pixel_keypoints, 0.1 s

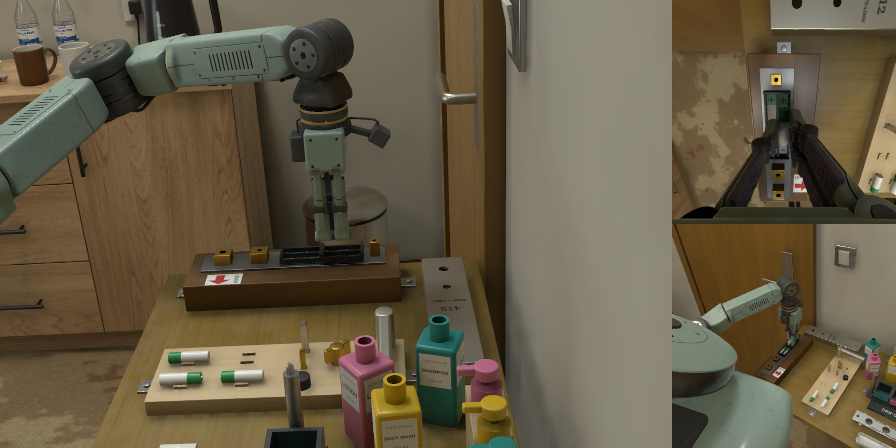R -5 1 1240, 7 91 41, -4 41 -91, 13. Base. Camera 610, -8 -91 -41

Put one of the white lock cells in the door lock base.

R496378514503492512502505516
